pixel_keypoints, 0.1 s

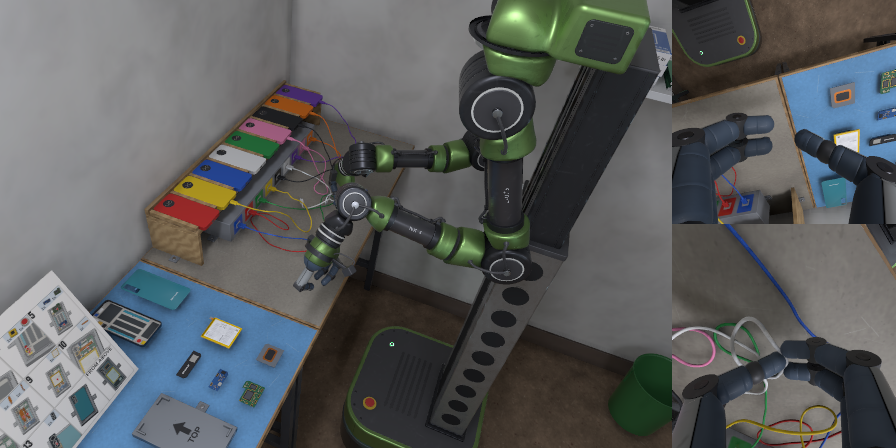R 5 -65 1578, -16 72 67, 44 67 -61, 0, tips 0 -7 130, 12 6 131, -12 6 131. L -48 141 1169, -16 71 69, -66 44 -61, 18, tips 0 18 129, 12 -17 131, -12 -17 131. Base. Camera 1063, 9 -73 -68

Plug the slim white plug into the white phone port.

R508421503499463502502469503t500505497i500497498m500497498 L486538500474595502483584498t500500500i500501500m500500500 B500500500
